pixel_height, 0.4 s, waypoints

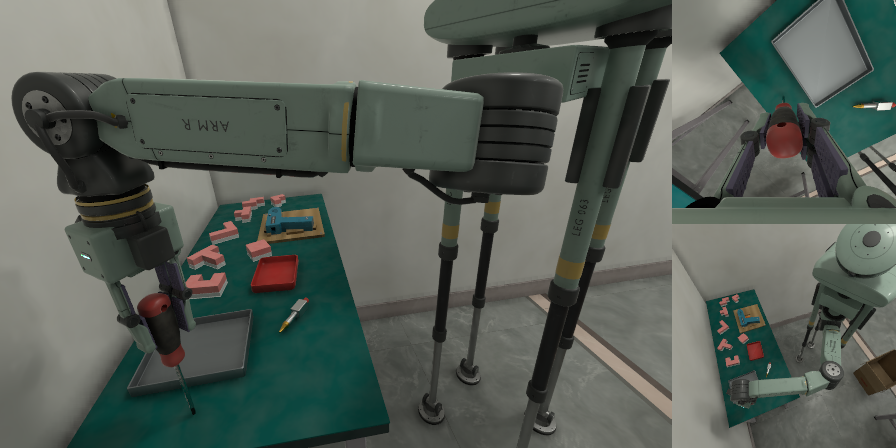R -234 250 293, -3 100 1, 47 1 89, 32. Base. Camera 414, -3 41 91, 100 7 0

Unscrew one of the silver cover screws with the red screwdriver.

R161325160498500495490
